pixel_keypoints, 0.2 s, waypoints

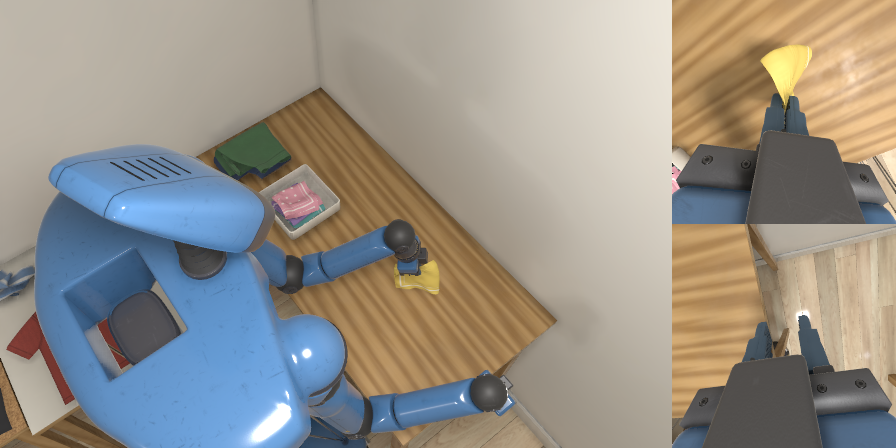R 394 414 1390, 33 27 90, 58 70 -42, 34. L 218 123 1550, 29 42 86, -12 91 -41, 6. Base. Camera 2378, -5 -52 -85

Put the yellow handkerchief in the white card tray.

R655750500 L564528508573557509572548507 B500500500
